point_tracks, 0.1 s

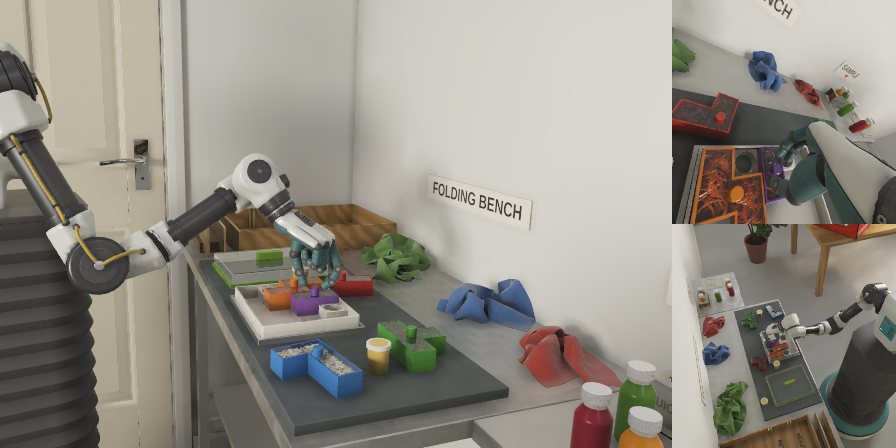R -39 105 1120, 1 97 23, 98 4 -22, 28, tips 14 25 125, 24 68 126, 6 68 125, -10 42 59, -22 40 55. Base. Camera 421, 3 -98 -21
0: (313.0, 216.4, 1.092)
1: (301.6, 278.2, 1.125)
2: (326.6, 279.8, 1.115)
3: (0.014, 0.025, 0.125)
4: (0.024, 0.068, 0.126)
5: (0.006, 0.068, 0.125)
6: (-0.010, 0.042, 0.059)
7: (-0.022, 0.040, 0.055)
base: (0.000, 0.000, 0.000)

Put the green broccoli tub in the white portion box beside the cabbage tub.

0: (318.1, 204.5, 1.078)
1: (305.1, 267.3, 1.111)
2: (332.9, 269.2, 1.099)
3: (0.015, 0.023, 0.124)
4: (0.024, 0.072, 0.126)
5: (0.006, 0.070, 0.125)
6: (-0.010, 0.040, 0.063)
7: (-0.022, 0.040, 0.057)
